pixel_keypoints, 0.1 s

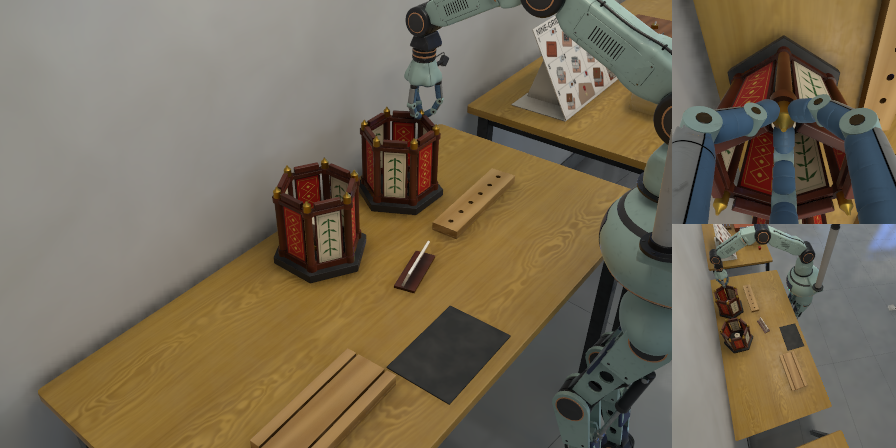R 225 -292 1851, 3 81 59, 31 55 -78, 10, tips 0 -13 144, 11 6 144, -12 7 144. Base. Camera 1069, -4 -81 -59

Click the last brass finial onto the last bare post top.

R586270501580326508589342493t500536471i459476453m542475452
